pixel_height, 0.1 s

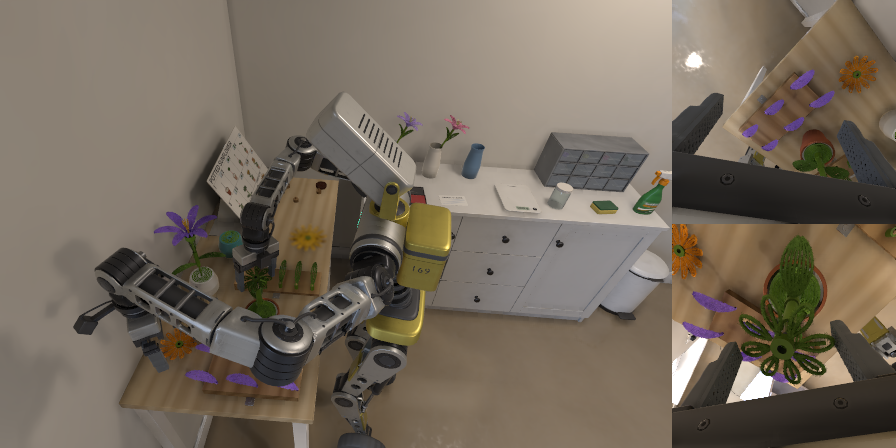R -185 790 656, -8 99 -9, 74 12 67, 86. L -331 682 402, 0 100 0, -45 0 89, 110. Base. Camera 1031, 3 66 75, 100 -4 0

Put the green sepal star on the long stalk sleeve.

R256278239500500500499 B500500500
